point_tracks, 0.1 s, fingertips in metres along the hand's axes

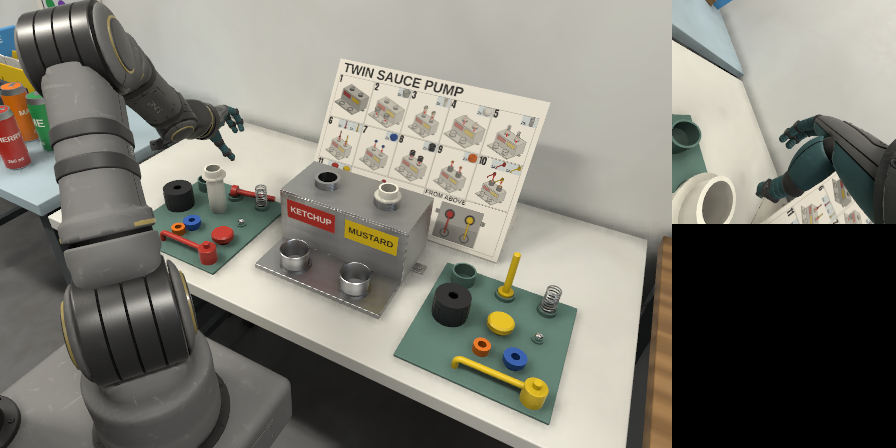R -205 -166 1017, 33 50 80, 7 -86 51, 58, tips 13 4 105, 20 74 105, 5 75 105. Base. Camera 616, 2 -80 -60
0: (200.8, 98.4, 0.921)
1: (229.5, 155.6, 0.997)
2: (236.3, 125.5, 1.036)
3 thumb: (0.013, 0.004, 0.105)
4 index: (0.020, 0.074, 0.105)
5 middle: (0.005, 0.075, 0.105)
base: (0.000, 0.000, 0.000)

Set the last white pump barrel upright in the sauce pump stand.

0: (206.0, 98.8, 0.922)
1: (216.6, 160.1, 0.996)
2: (227.8, 132.3, 1.041)
4 index: (0.020, 0.075, 0.106)
